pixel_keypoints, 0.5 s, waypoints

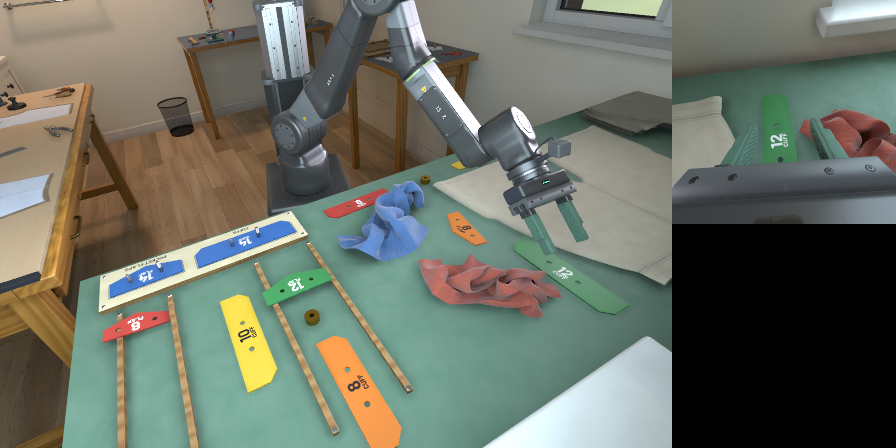R 404 30 636, 35 91 -20, -92 29 -27, 65. Base. Camera 1302, -8 -79 -61

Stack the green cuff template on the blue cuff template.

R697461527746536532713561527
